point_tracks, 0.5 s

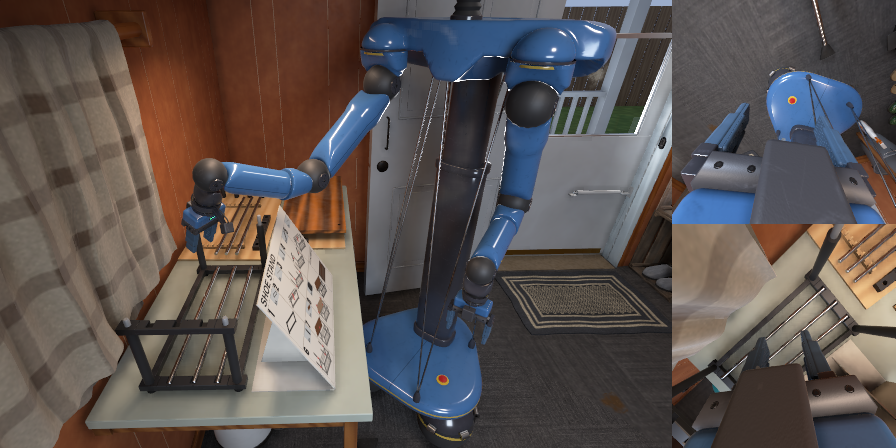R -356 45 991, -33 69 64, 51 -44 74, 47. L 386 315 1117, 1 86 50, -82 -28 49, 94. Base. Camera 1549, -1 -86 -50
0: (204.2, 207.2, 0.914)
1: (189.1, 246.4, 0.966)
2: (208.9, 234.2, 1.016)
10: (472.8, 298.7, 1.056)
11: (447.0, 321.7, 1.145)
12: (485.3, 338.0, 1.089)
base: (0.000, 0.000, 0.000)

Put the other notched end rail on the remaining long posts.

0: (204.2, 207.5, 0.914)
1: (189.0, 246.7, 0.966)
2: (208.8, 234.5, 1.016)
10: (472.8, 298.8, 1.056)
11: (447.0, 321.9, 1.145)
12: (485.3, 338.1, 1.089)
base: (-0.018, 0.031, -0.204)
